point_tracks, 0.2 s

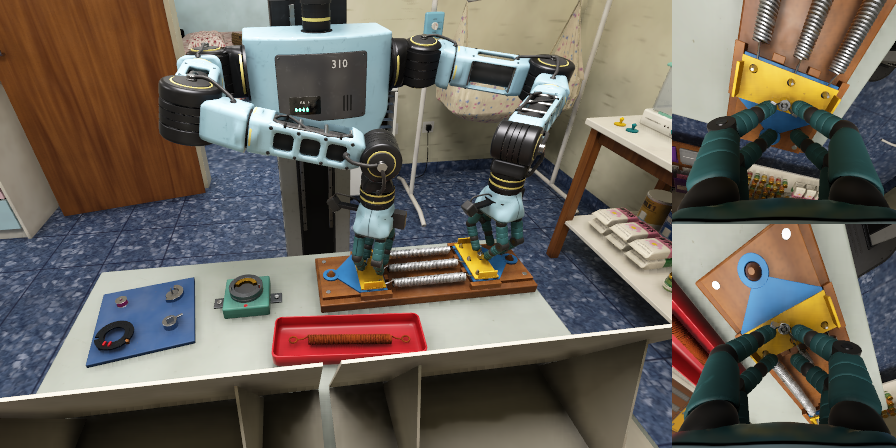R 71 71 764, 1 82 57, 37 -53 76, 15, tips 18 -15 131, 19 16 131, -19 15 131, -19 -15 131. L 306 45 800, 1 82 57, -44 -50 74, 15, tips 19 16 131, 19 -16 131, -19 -15 131, -19 15 131. Base. Camera 535, -1 -83 -56
0: (375.3, 207.3, 0.696)
1: (369.2, 266.0, 0.751)
2: (374.7, 255.0, 0.778)
3: (0.018, -0.015, 0.131)
4: (0.019, 0.016, 0.131)
5: (-0.019, 0.015, 0.131)
6: (-0.019, -0.015, 0.131)
10: (502.0, 193.3, 0.732)
11: (482.2, 240.7, 0.813)
12: (494.9, 250.2, 0.787)
13: (0.019, 0.016, 0.131)
14: (0.019, -0.016, 0.131)
15: (-0.019, -0.015, 0.131)
16: (-0.019, 0.015, 0.131)
base: (0.000, 0.000, 0.000)

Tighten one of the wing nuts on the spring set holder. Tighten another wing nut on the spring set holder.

0: (370.7, 210.4, 0.689)
1: (360.3, 266.7, 0.750)
2: (375.4, 261.1, 0.764)
3: (0.018, -0.016, 0.131)
10: (504.9, 196.6, 0.722)
11: (490.3, 243.9, 0.803)
12: (491.6, 254.4, 0.776)
13: (0.019, 0.015, 0.132)
14: (0.019, -0.015, 0.132)
